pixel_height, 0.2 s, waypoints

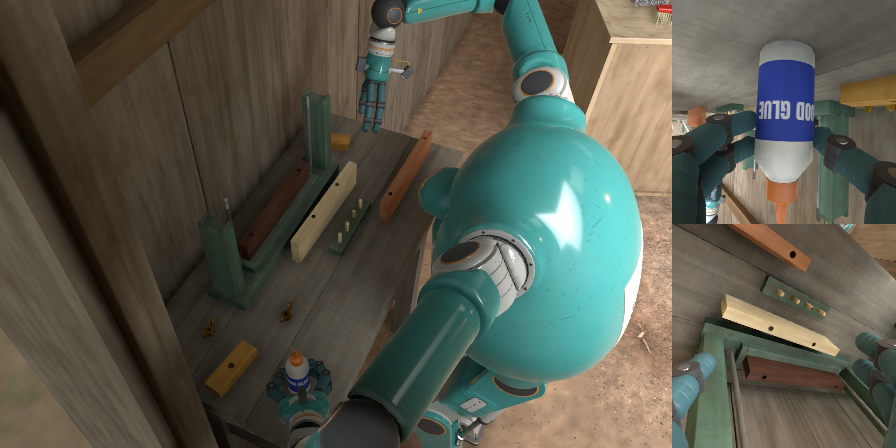R 68 913 1130, -18 92 -36, 12 -34 -93, 110, tips 0 -64 146, 12 63 147, -12 63 147. L -78 1092 575, -15 44 88, -99 -1 -16, 40, tips 0 29 146, 12 -28 147, -12 -28 147. Base. Camera 1162, 0 75 66, 100 0 0

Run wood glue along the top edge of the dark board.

R366116249500500500501t500500500i500500500m500500500 L297371071500500500483t500478492i500516495m500517494
